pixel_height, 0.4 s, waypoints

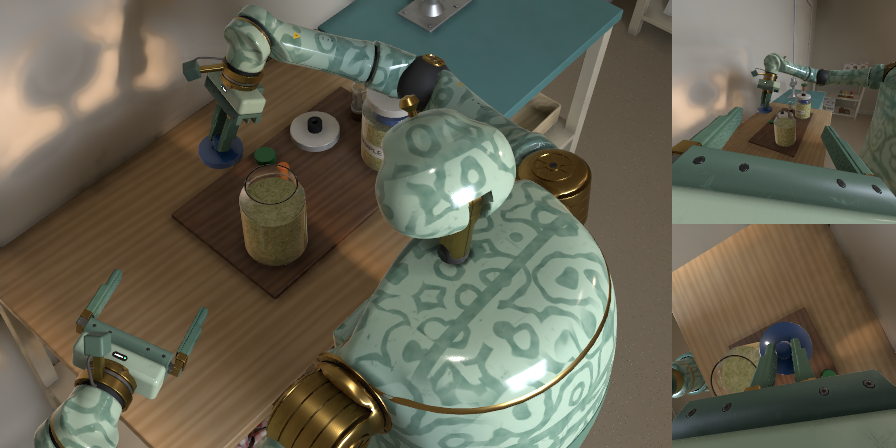R -202 1108 1056, -33 92 -21, -54 -1 84, 21. L -234 963 634, 31 7 95, 91 25 -32, 110. Base. Camera 1331, 0 79 62, 100 0 0

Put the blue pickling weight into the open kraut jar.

R261146235499523499479 L157298368500500500500 B500500500
